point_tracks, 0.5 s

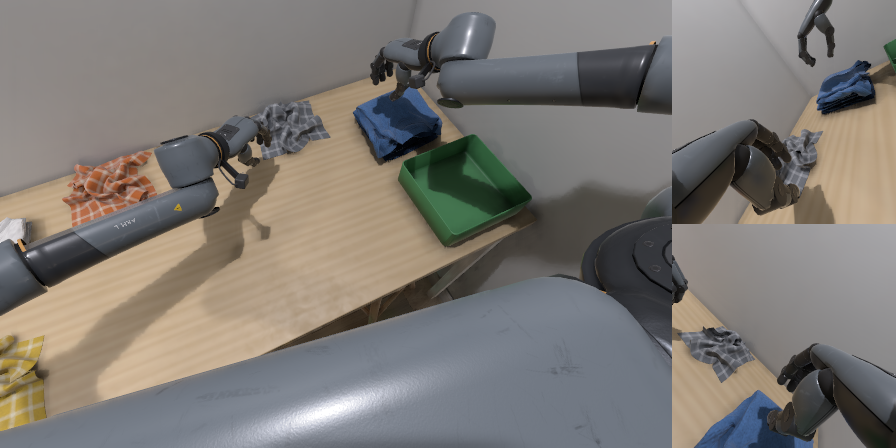R 115 -312 694, -12 29 95, -58 -80 17, 37, tips 17 20 123, 26 73 125, 6 74 125, -15 73 121. L -176 -168 705, 12 15 98, -35 93 -10, 30, tips 17 -24 123, 26 -70 125, 6 -70 124, -15 -70 121. Base. Camera 661, 0 -46 -89
0: (403.8, 39.8, 0.580)
1: (393.5, 94.3, 0.690)
2: (378.3, 76.2, 0.699)
3: (0.017, 0.020, 0.123)
4: (0.026, 0.073, 0.125)
5: (0.006, 0.074, 0.125)
6: (-0.015, 0.073, 0.121)
10: (235.3, 125.8, 0.587)
11: (254.3, 159.8, 0.703)
12: (262.4, 140.0, 0.708)
13: (0.017, -0.024, 0.123)
14: (0.026, -0.070, 0.125)
15: (0.006, -0.070, 0.124)
16: (-0.015, -0.070, 0.121)
base: (0.000, 0.000, 0.000)

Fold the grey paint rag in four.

0: (379.7, 39.6, 0.589)
1: (373.5, 92.8, 0.698)
2: (361.0, 79.5, 0.707)
3: (0.017, 0.025, 0.123)
4: (0.025, 0.067, 0.125)
5: (0.006, 0.067, 0.125)
6: (-0.015, 0.068, 0.121)
10: (236.6, 116.8, 0.598)
11: (254.7, 152.2, 0.712)
12: (260.1, 136.8, 0.719)
13: (0.017, -0.027, 0.123)
14: (0.025, -0.066, 0.125)
15: (0.006, -0.068, 0.124)
16: (-0.015, -0.067, 0.121)
